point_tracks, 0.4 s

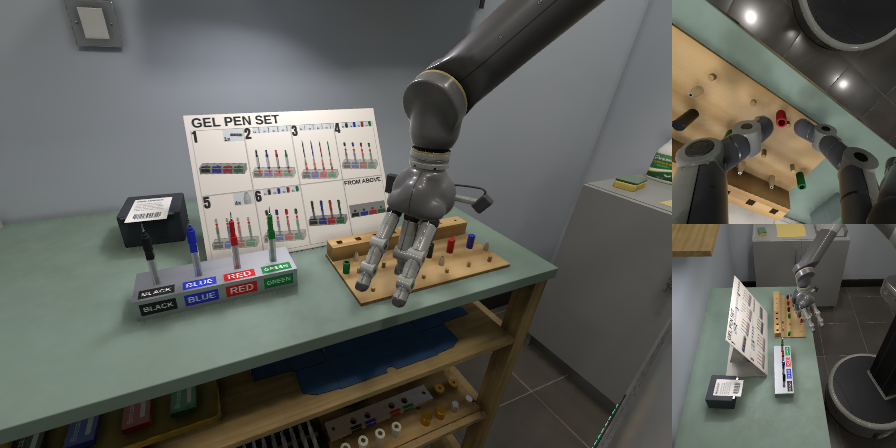R 133 71 600, -6 91 42, -55 32 -77, 22, tips 0 -24 176, 30 125 157, 0 21 178, -30 125 157. Camera 389, 3 -89 -46
0: (421.2, 199.5, 0.550)
1: (414.6, 258.2, 0.616)
2: (405.6, 267.8, 0.584)
3: (0.000, -0.024, 0.176)
4: (0.030, 0.125, 0.157)
5: (0.000, 0.021, 0.178)
6: (-0.030, 0.125, 0.157)

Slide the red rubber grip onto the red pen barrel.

0: (419.6, 209.3, 0.558)
1: (413.2, 266.1, 0.625)
2: (404.2, 276.0, 0.592)
3: (0.000, -0.025, 0.176)
